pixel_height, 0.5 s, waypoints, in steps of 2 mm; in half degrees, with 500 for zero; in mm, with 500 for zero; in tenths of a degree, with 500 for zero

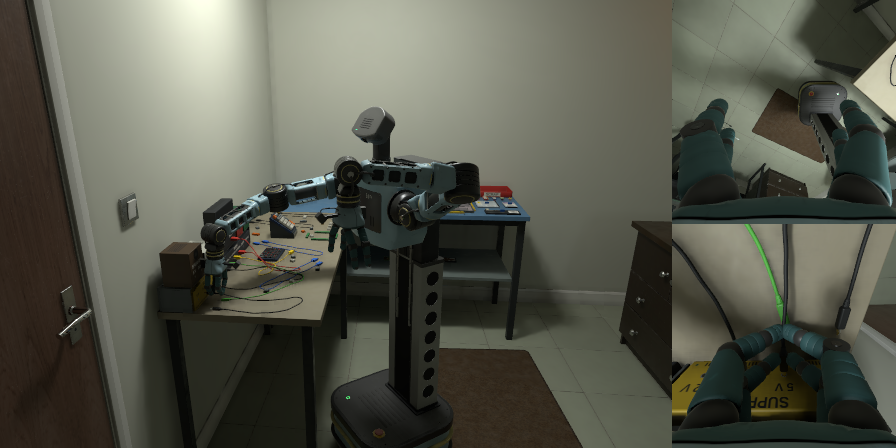R -440 764 1552, -4 100 1, -13 0 -99, 0, tips 19 -5 128, 19 4 129, -19 9 130, -19 -11 130. L 26 464 1150, 0 100 0, -46 0 89, 112, tips 19 66 131, 19 -66 131, -19 -66 131, -19 66 131. Base. Camera 1600, 0 31 95, 100 1 0

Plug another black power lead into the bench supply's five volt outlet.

R213291418500500503500t500527481i500462464m500457462r500544461 L348253568500500500500 B500500500
